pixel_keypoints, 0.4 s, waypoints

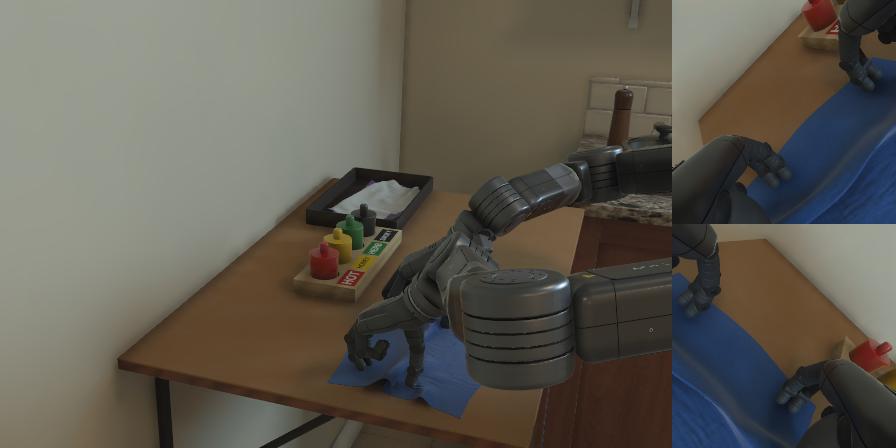R 134 149 1324, -3 93 37, -98 -11 18, 62, tips 15 7 125, 24 84 125, 6 84 126, -10 40 66, -22 39 60. L 72 205 1177, -4 92 38, 82 25 -52, 61, tips 15 -8 124, 24 -84 125, 6 -84 125, -10 -40 66, -22 -39 59. Base. Camera 1531, 1 -93 -36

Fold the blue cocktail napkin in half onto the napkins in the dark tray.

R592537499609644500561635499t501504500i500504500m500504500r500499499l500500499 L563605497584734496530700500t501507500i500496500m500498500r500500500l500500500 B500500500
